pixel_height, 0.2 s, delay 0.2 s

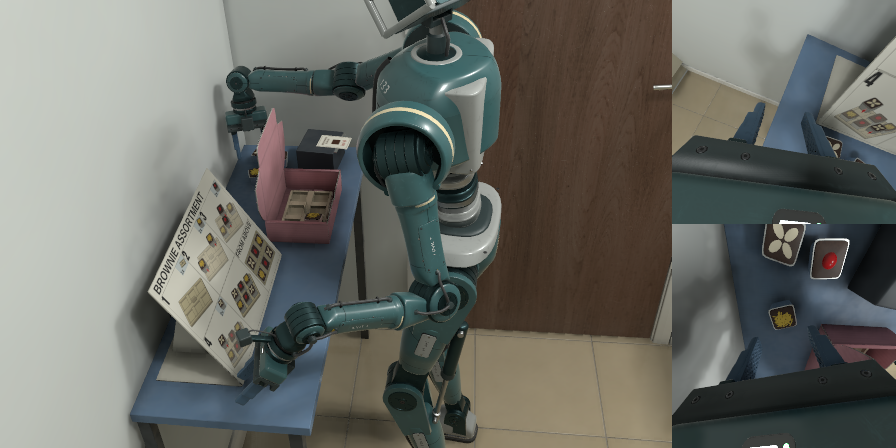R -310 1175 1823, 5 98 -19, 98 -1 18, 64. L -256 1172 986, -64 77 -3, -4 1 100, 52. Base. Camera 1273, -4 62 78, 100 6 0

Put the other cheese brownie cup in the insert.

R254165053501500500500 L243385101 B500500500
